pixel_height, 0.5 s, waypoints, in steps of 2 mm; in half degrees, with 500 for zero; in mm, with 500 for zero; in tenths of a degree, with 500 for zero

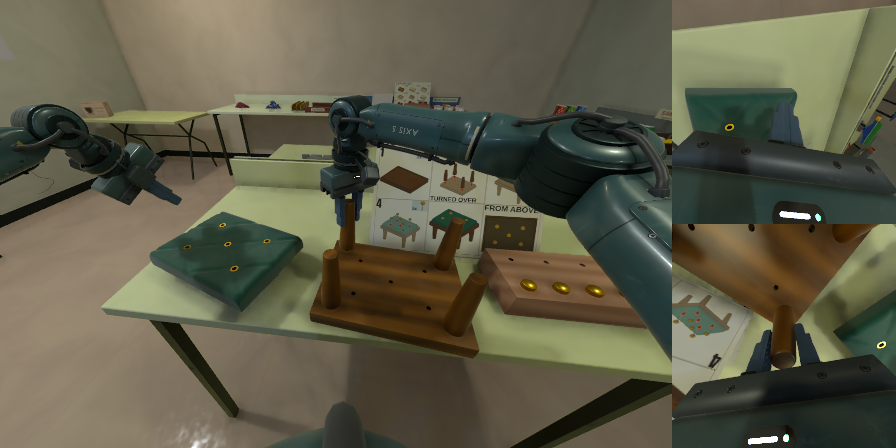R 28 277 424, 1 100 0, -83 1 -56, 30. L -378 249 461, 25 84 48, 38 -54 75, 0. Base. Camera 1203, 0 57 82, 100 0 0

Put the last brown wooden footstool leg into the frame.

R347221457500500500470 L172198477 B500500500
